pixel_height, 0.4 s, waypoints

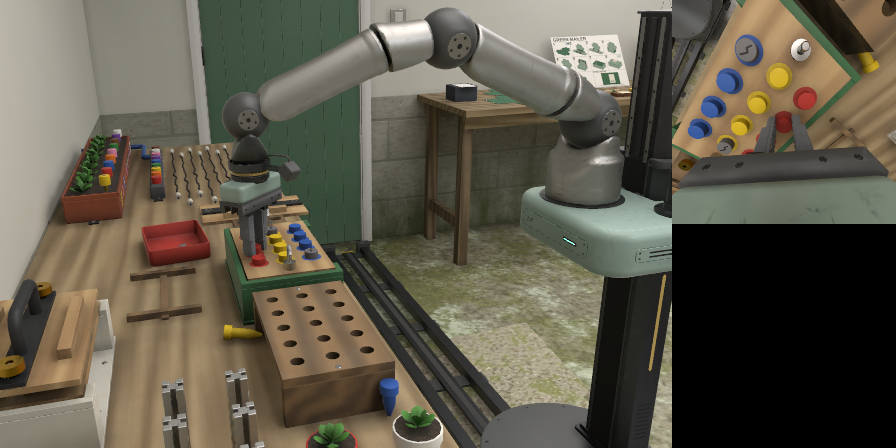R -150 396 1031, 0 100 0, -50 0 -87, 22. Camera 486, -1 33 94, 100 3 0

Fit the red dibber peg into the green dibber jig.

R255245090500500500511
